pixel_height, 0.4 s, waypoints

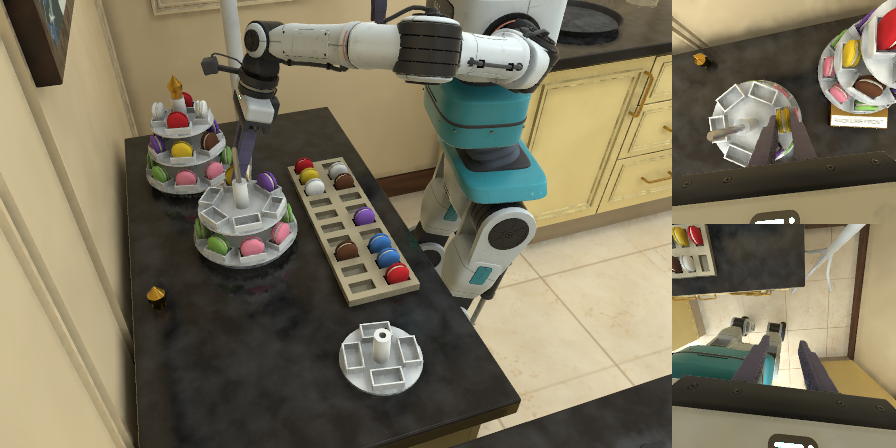R 98 458 1316, 0 100 0, -10 0 99, 50. L -192 588 863, -29 95 -10, -28 1 96, 21. Base. Camera 707, 0 64 77, 100 1 0

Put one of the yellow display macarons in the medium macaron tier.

R377019249 L237172115501500500510
